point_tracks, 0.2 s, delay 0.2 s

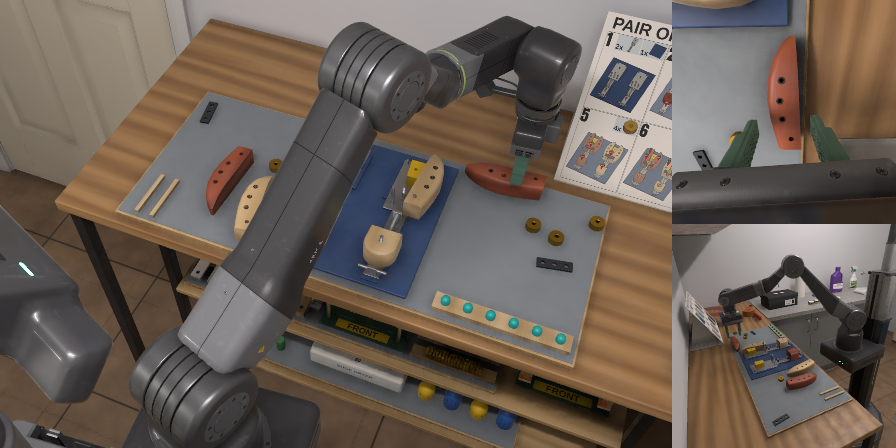R 315 -102 1255, 0 63 78, 31 -74 60, 56. Base. Camera 993, 0 -63 -78
0: (533.9, 111.3, 1.162)
1: (515.5, 179.4, 1.233)
2: (522.8, 148.5, 1.278)
base: (0.000, 0.000, 0.000)

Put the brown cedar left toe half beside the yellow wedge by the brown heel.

0: (531.1, 121.3, 1.178)
1: (513.1, 187.9, 1.249)
2: (520.4, 157.1, 1.294)
